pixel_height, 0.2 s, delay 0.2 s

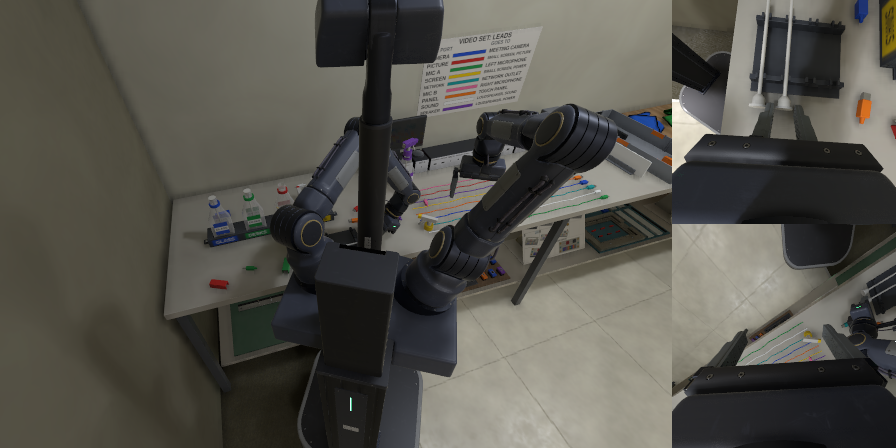R 386 652 798, 0 100 0, -97 0 24, 110. L 106 938 917, -55 82 -16, -29 0 96, 28. Base. Camera 970, -2 69 73, 100 3 0

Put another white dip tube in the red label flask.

L370238021500500500500 B500500500
